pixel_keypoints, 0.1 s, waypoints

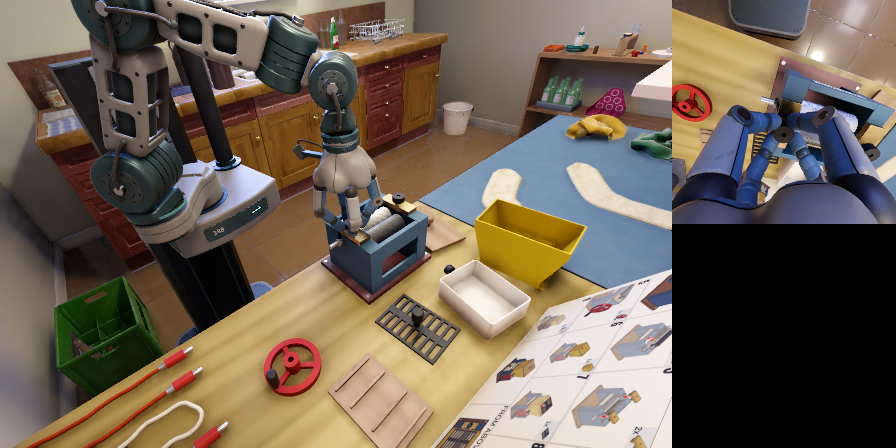R 27 -3 617, 12 79 60, 97 -21 9, 20, tips 0 -18 156, 18 0 157, 0 21 158, -21 0 157. Base. Camera 524, -10 -80 -60

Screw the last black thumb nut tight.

R507414495507494508519499483t500517491i473500482m500469481r529500482 B500500500
